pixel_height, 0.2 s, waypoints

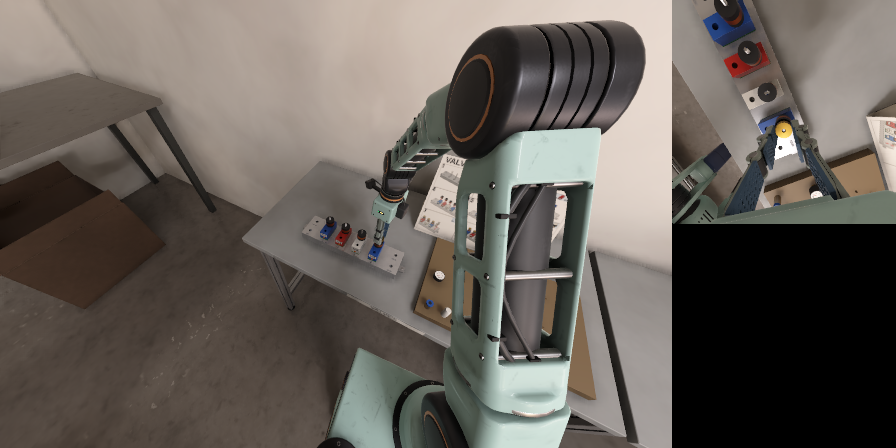R 150 596 450, 0 100 0, 61 0 80, 26. Base. Head 24 50. Camera 694, 0 77 64, 100 0 0

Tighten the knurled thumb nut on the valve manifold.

R380234098500500500487 B500500500
